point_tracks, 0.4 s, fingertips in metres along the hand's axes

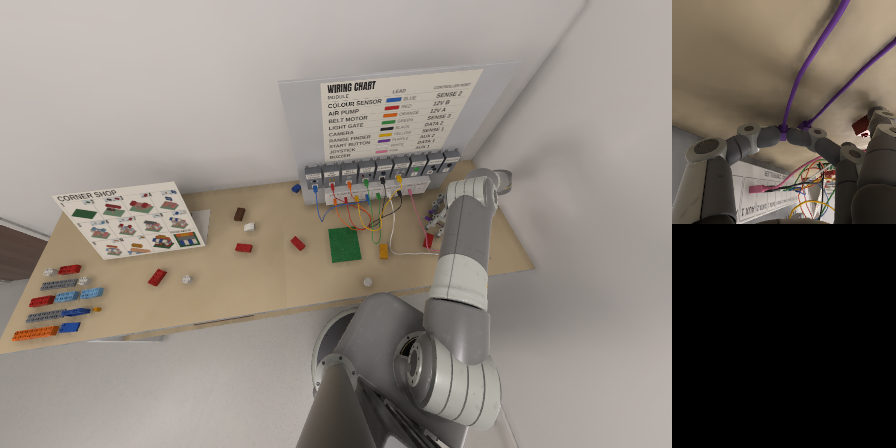R 455 -54 1048, -52 36 77, -22 82 -53, 6, tips 0 -17 157, 30 112 167, 0 13 159, -30 97 175. Base. Head 33 62. Camera 919, 0 -47 -88
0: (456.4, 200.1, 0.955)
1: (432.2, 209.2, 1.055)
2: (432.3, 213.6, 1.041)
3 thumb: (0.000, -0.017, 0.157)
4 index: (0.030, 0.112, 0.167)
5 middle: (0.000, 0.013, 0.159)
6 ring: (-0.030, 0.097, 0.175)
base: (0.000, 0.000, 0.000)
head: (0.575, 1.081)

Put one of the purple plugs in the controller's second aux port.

0: (459.8, 196.2, 0.929)
1: (434.7, 206.4, 1.027)
2: (434.7, 209.8, 1.016)
3 thumb: (0.000, -0.010, 0.153)
4 index: (0.030, 0.099, 0.175)
5 middle: (0.000, 0.002, 0.154)
6 ring: (-0.030, 0.090, 0.178)
